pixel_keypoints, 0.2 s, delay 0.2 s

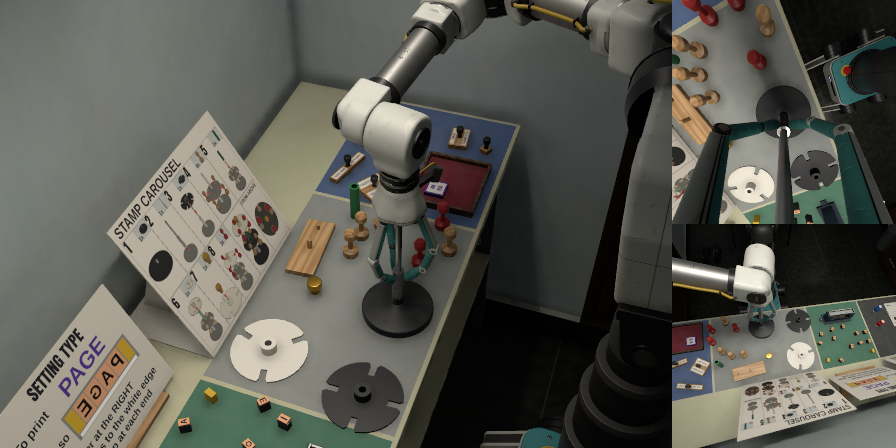R 104 82 1400, 4 72 70, 23 67 -71, 17, tips 0 -15 199, 13 7 198, -13 7 199. Base. Camera 1140, -4 -71 -70

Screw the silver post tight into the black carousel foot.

R561494500556559501567584499t500498500i501501500m499501500
